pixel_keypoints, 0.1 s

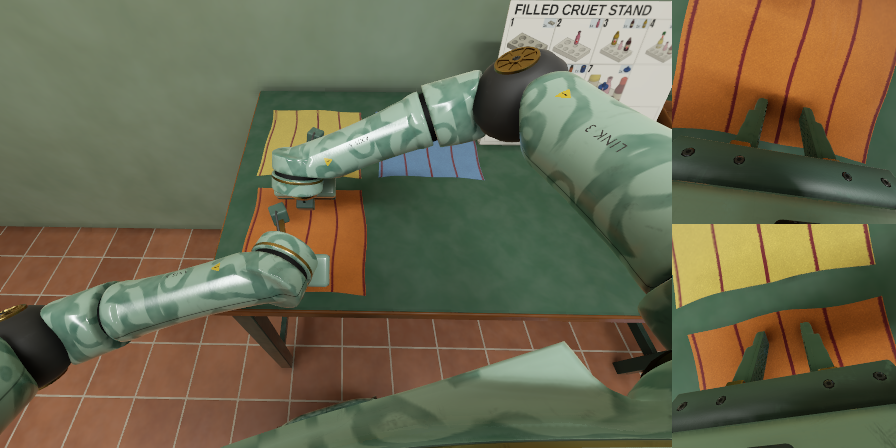R -56 -66 655, 1 7 100, 100 1 -1, 39. L -65 85 554, 1 15 99, 100 1 -1, 40. Base. Head -15 56. Camera 1326, 0 -56 -83

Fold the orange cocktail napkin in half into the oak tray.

R468439503463455502486455502 L454567503478567502451566503
